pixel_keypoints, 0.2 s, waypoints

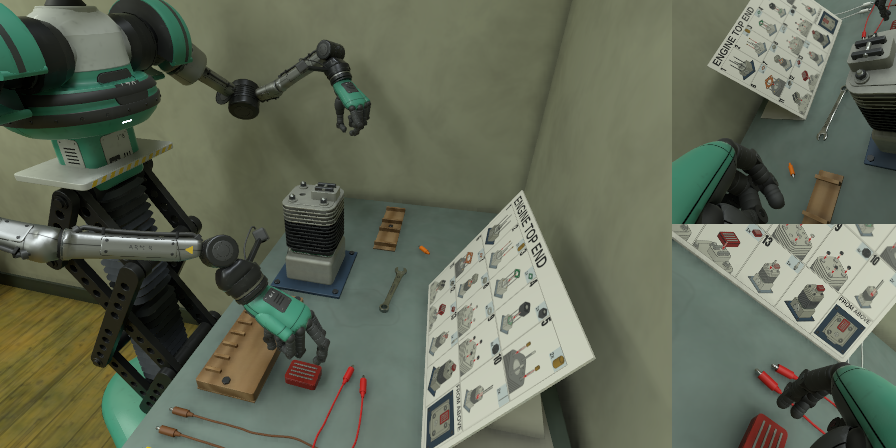R -72 218 674, 3 87 49, 96 12 -27, 73, tips 15 3 124, 24 91 126, 7 91 125, -10 40 66, -21 39 60. L 34 -239 1036, 1 86 51, -56 -42 72, 10, tips 18 -29 106, 18 -64 108, 7 -44 74, -10 -40 66, -21 -39 59. Base. Camera 582, -1 -87 -49

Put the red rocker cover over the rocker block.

R451614495431685496483703494t500500500i500500500m500500500l500500500 L512297500507363503516369498t500501500i500500500m500500500r500500500l500500500 B500500500
